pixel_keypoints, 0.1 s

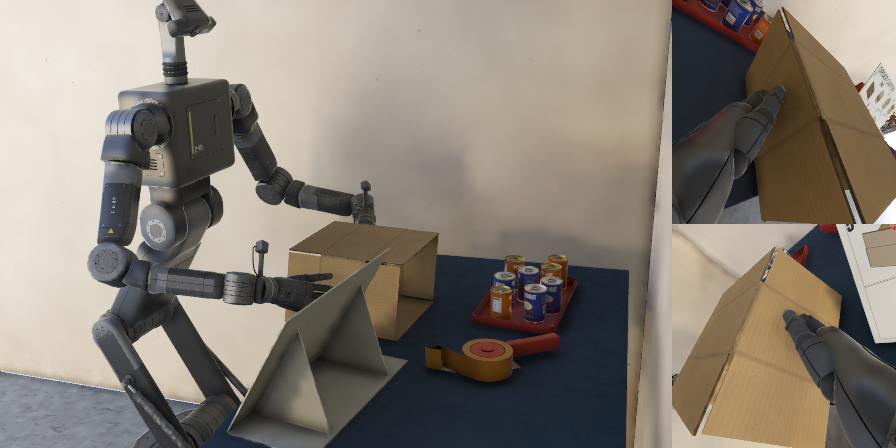R -68 142 1930, 24 -9 97, 94 29 -21, 21, tips 56 104 75, 27 144 97, 9 136 117, -18 145 97, -39 121 88. L 60 68 2181, -56 46 -69, -83 -35 43, 22, tips 55 -104 74, 27 -143 97, 6 -138 116, -18 -145 97, -40 -121 88. Base. Camera 1592, -4 -95 -30

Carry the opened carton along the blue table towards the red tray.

R455603502459587502477594502t501500500i500500500m493506496r500499501l499502497 L541508503511534505526543502t500500500i500500500m495494496r500500500l500498497
